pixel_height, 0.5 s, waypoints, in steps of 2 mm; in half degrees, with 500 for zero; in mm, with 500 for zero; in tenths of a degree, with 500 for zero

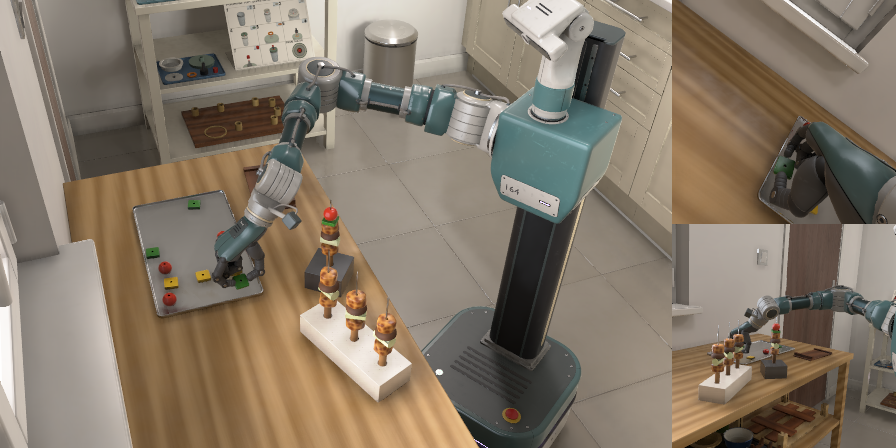R -169 1020 1062, 6 99 -11, -89 0 -45, 12, tips 18 27 106, 18 66 108, 6 44 66, -9 41 59, -21 40 54. Base. Camera 1820, 1 63 78, 100 -2 0

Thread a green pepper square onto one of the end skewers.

R265280439500492500488t500502499i501496499m500501499r500500500l500500500 B500500500
